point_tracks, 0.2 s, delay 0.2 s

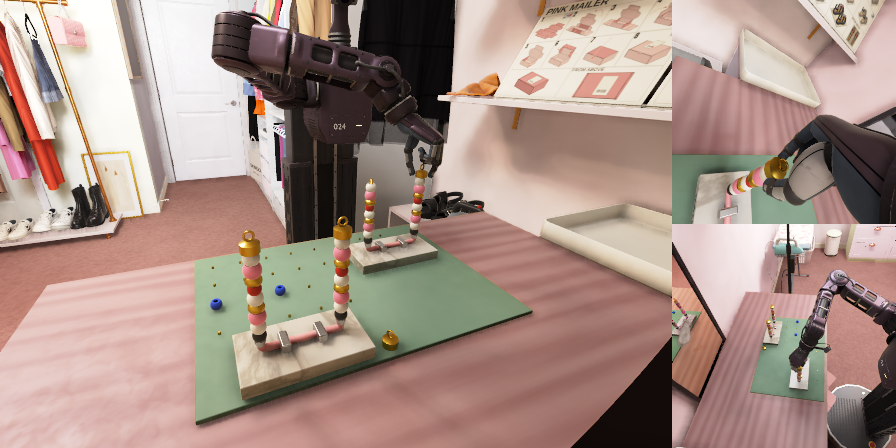R 180 -110 669, -1 91 40, 96 12 -25, 16, tips 14 19 104, 12 56 106, 6 38 63, -8 35 56, -17 33 50. Base. Camera 370, 1 -91 -41
0: (428.8, 109.2, 0.620)
1: (412.8, 169.6, 0.673)
2: (430.4, 171.0, 0.664)
3: (0.014, 0.019, 0.104)
4: (0.012, 0.056, 0.106)
5: (0.006, 0.038, 0.063)
6: (-0.008, 0.035, 0.056)
7: (-0.017, 0.033, 0.050)
base: (0.000, 0.000, 0.000)

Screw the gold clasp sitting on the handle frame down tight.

0: (428.8, 109.2, 0.620)
1: (413.9, 169.6, 0.673)
2: (429.2, 170.8, 0.665)
3: (-0.003, 0.023, 0.105)
4: (0.028, 0.053, 0.106)
5: (0.006, 0.038, 0.062)
